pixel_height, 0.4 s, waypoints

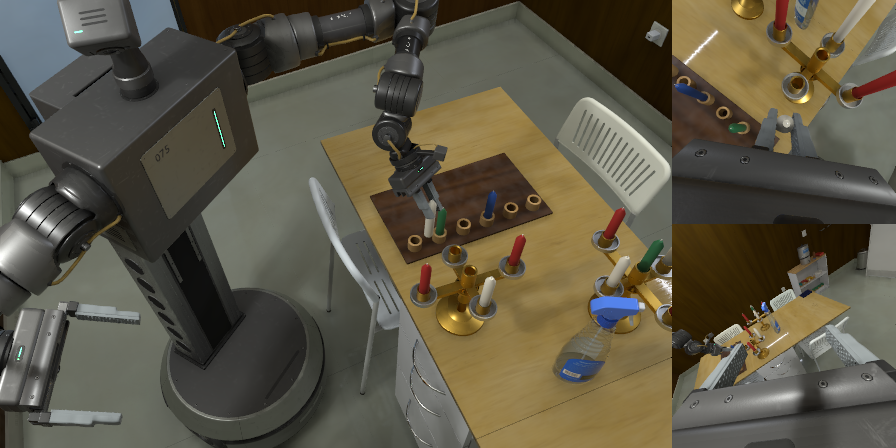R -297 616 283, 95 30 3, -2 16 -99, 110. L 157 963 794, 42 82 -39, -68 0 -73, 20. Camera 1195, -5 78 62, 100 6 0

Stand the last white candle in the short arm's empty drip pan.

R119365579 L443210280500492500481
